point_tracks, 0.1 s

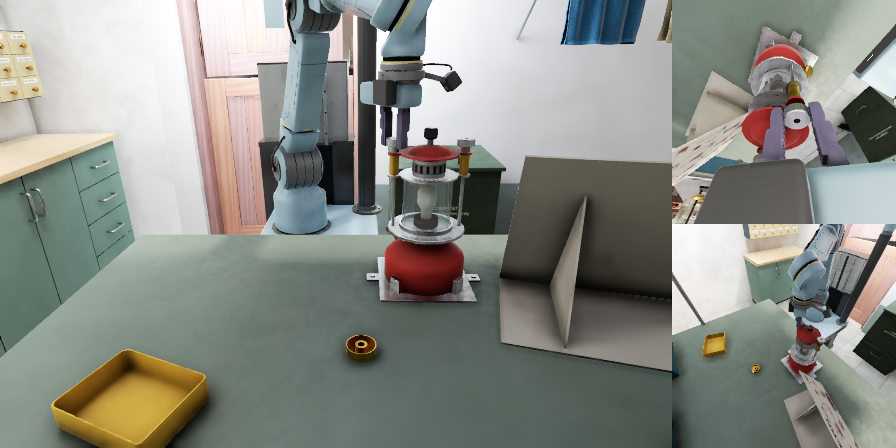R 101 -133 691, 3 92 38, -57 -30 77, 25. Base. Camera 405, -3 -92 -39
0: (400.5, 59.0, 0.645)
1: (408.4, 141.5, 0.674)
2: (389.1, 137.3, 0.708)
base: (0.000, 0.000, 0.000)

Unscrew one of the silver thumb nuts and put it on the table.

0: (403.1, 58.8, 0.651)
1: (411.9, 139.3, 0.688)
2: (390.6, 137.7, 0.705)
